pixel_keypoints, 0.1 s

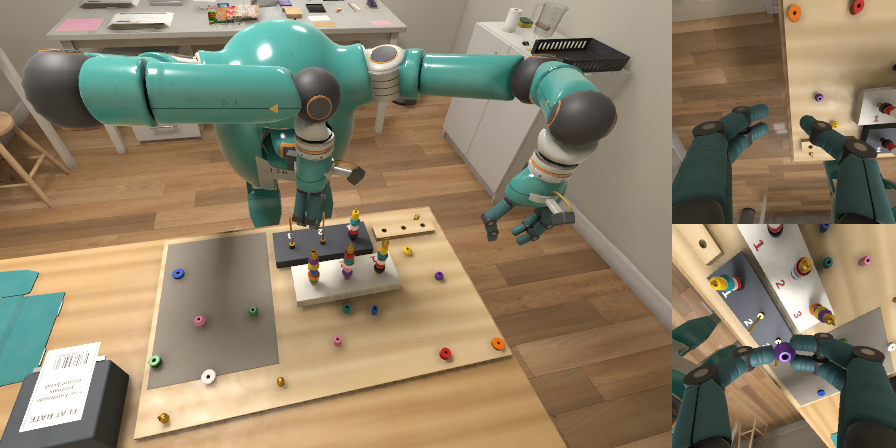R -41 -16 627, -5 68 73, -25 70 -67, 14, tips 0 -17 129, 12 14 131, -12 13 131. L 316 18 615, -4 67 74, -100 3 -8, 34, tips 0 26 145, 12 -25 147, -12 -25 146. Base. Camera 622, 5 -67 -74

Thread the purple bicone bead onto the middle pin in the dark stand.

R487391547486460537484475544t500501499i500498499m500498499 L700440501653514501684513501t500500500i500500500m500501500 B500500500
